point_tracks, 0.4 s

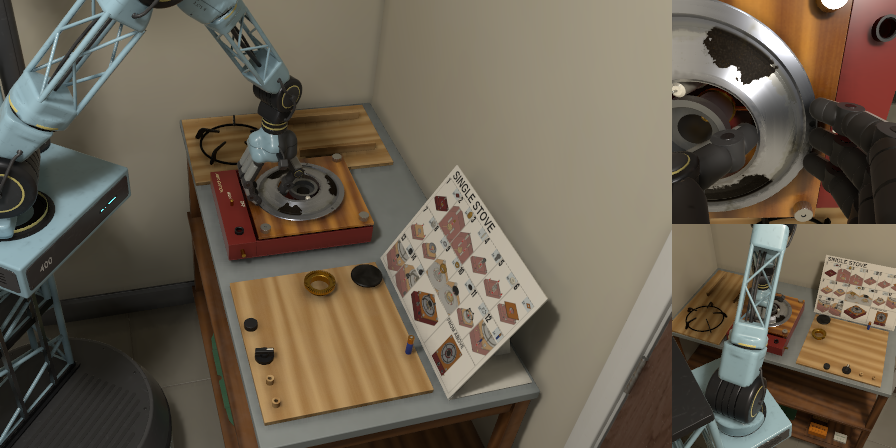R -164 -87 1831, -13 76 64, -95 8 -29, 48, tips 0 -37 175, 30 32 178, 0 34 178, -30 32 178. Base. Camera 1247, 8 -75 -65
0: (271.3, 146.7, 1.754)
1: (281.2, 186.4, 1.841)
2: (253.9, 188.2, 1.822)
3: (0.000, -0.037, 0.175)
4: (0.030, 0.032, 0.178)
5: (0.000, 0.034, 0.178)
6: (-0.030, 0.032, 0.178)
base: (0.000, 0.000, 0.000)

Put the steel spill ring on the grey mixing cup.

0: (256.7, 146.5, 1.743)
1: (279.7, 182.0, 1.830)
2: (249.3, 189.4, 1.820)
3: (0.000, -0.041, 0.175)
4: (0.030, 0.038, 0.178)
5: (0.000, 0.039, 0.178)
6: (-0.030, 0.037, 0.178)
